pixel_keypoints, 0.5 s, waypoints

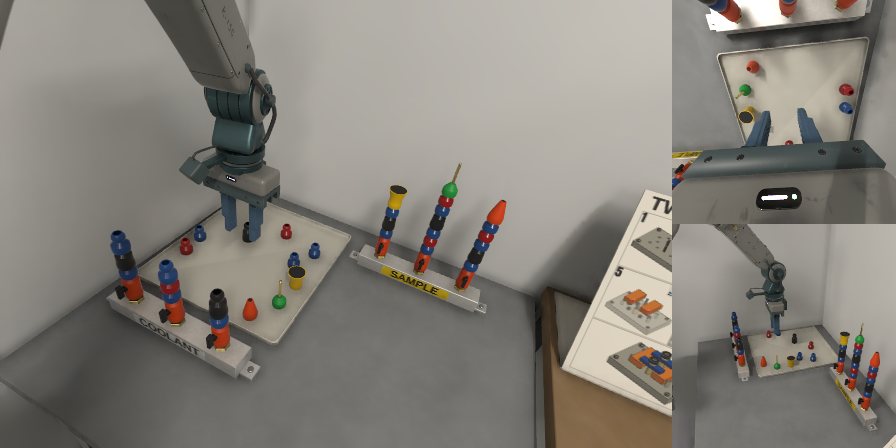R -157 6 602, -13 79 59, -90 -35 26, 38. Base. Camera 1335, 14 -79 -60

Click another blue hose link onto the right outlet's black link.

R463455659472540644446523641 B500500500
